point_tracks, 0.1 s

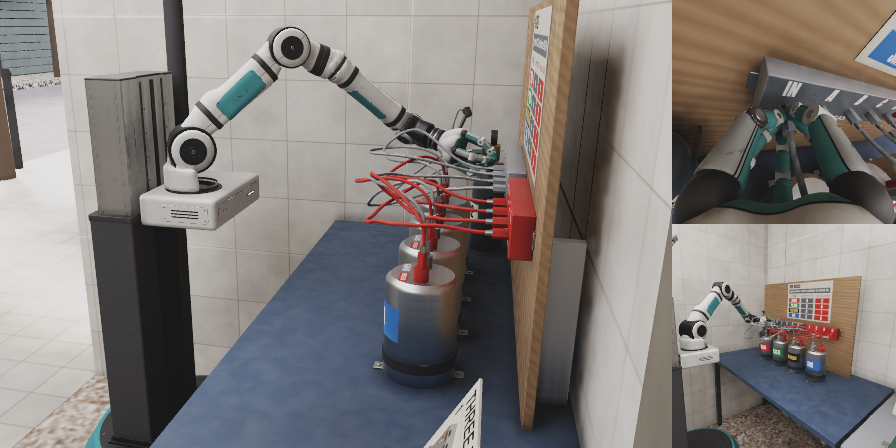R 409 -166 1695, 81 40 -43, -58 67 -46, 13, tips 0 -7 146, 11 -3 147, 14 12 146, -12 13 146, -10 -1 147. Base. Camera 635, 0 -96 -29
0: (450.4, 144.0, 1.747)
1: (494.0, 155.8, 1.703)
2: (488.1, 163.7, 1.687)
3: (0.000, -0.007, 0.146)
4: (0.011, -0.003, 0.147)
5: (0.014, 0.012, 0.146)
6: (-0.012, 0.013, 0.146)
7: (-0.010, -0.001, 0.147)
base: (0.000, 0.000, 0.000)

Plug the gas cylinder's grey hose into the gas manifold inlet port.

0: (450.4, 144.0, 1.747)
1: (492.9, 157.4, 1.700)
2: (489.3, 162.2, 1.690)
3: (0.000, 0.004, 0.139)
4: (-0.007, 0.001, 0.136)
5: (0.001, -0.002, 0.135)
6: (0.002, 0.000, 0.135)
7: (0.008, 0.004, 0.135)
